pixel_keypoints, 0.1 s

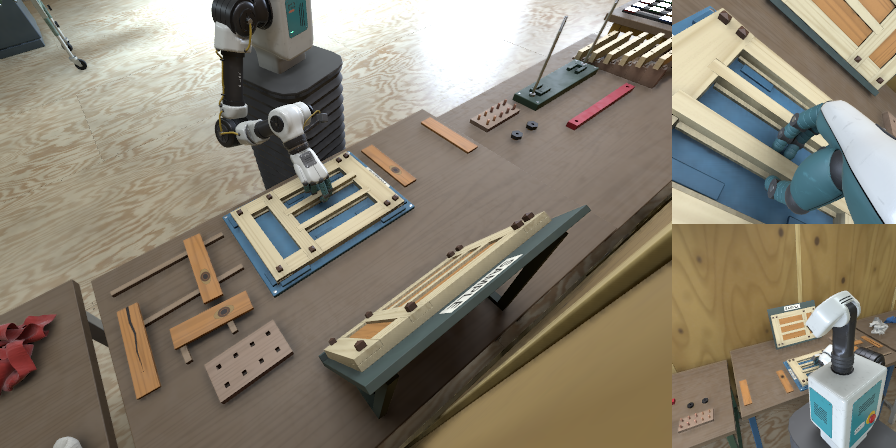R -45 -92 967, 9 64 76, 56 60 -57, 25, tips 15 27 124, 24 67 125, 7 67 125, -10 42 57, -22 41 52. Base. Camera 1560, -6 -61 -79

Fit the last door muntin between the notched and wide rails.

R478401496479442499489458494t500498500i500500500m500501500r500499505l500499504 B500500500
